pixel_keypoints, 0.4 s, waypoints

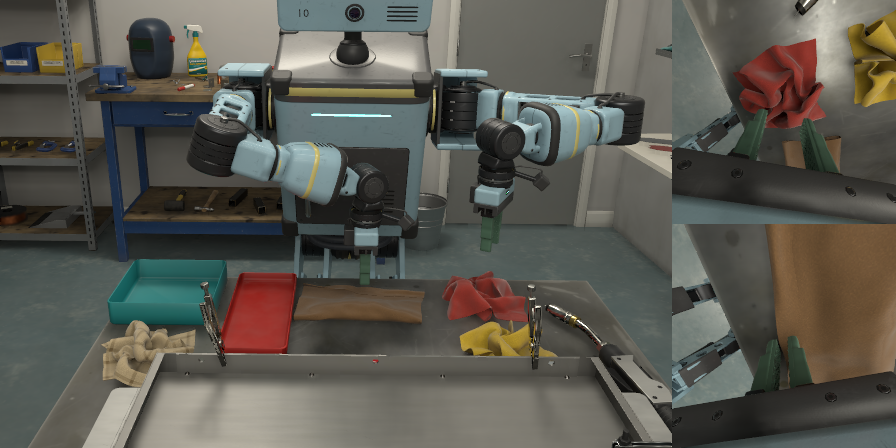R 61 112 1441, -1 93 36, -2 36 -93, 11. L 306 34 1354, -1 93 36, -49 31 -82, 40. Base. Camera 659, 1 -93 -36

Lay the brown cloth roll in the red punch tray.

R530482457528551481529581434 L656438501647531501655517501 B500500500
